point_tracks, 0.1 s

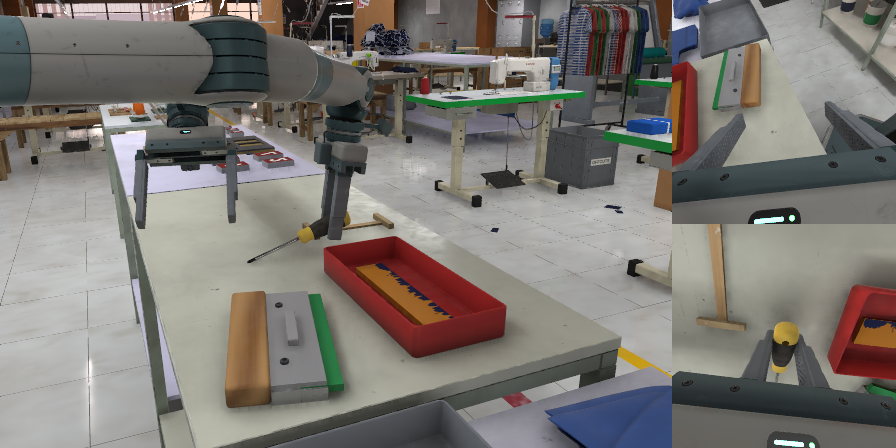R -10 11 1084, -13 96 25, 36 28 -89, 32. L -234 -13 925, 12 84 -52, -99 6 -13, 128. Base. Camera 389, -2 -95 -31
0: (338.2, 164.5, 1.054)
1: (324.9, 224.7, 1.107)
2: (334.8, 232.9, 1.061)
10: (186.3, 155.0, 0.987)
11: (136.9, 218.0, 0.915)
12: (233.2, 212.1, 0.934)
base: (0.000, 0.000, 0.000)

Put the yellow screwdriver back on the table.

0: (337.4, 177.0, 1.061)
1: (331.6, 238.8, 1.103)
2: (335.4, 242.1, 1.086)
10: (186.1, 154.9, 0.987)
11: (136.8, 218.1, 0.915)
12: (233.3, 212.0, 0.934)
